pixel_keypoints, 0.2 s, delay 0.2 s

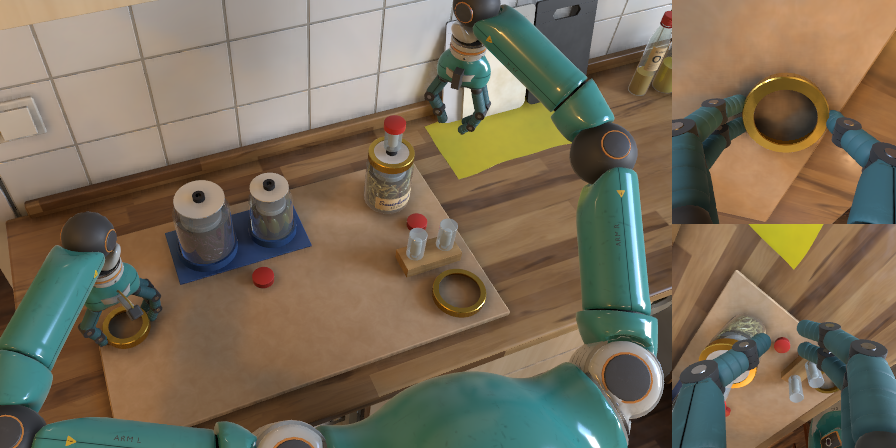R 214 -190 1228, -1 64 77, 91 33 -26, 24, tips 0 -21 145, 12 20 147, -12 20 147. L -351 167 1138, -1 63 77, -75 50 -42, 69, tips 0 46 145, 12 -40 147, -12 -41 147. Base. Camera 1021, 2 -64 -77

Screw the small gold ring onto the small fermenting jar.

R627261500604336501629349499t500500500i500500500m500500500 L278561477275644481315606476t500485499i500512499m500513499 B500500500
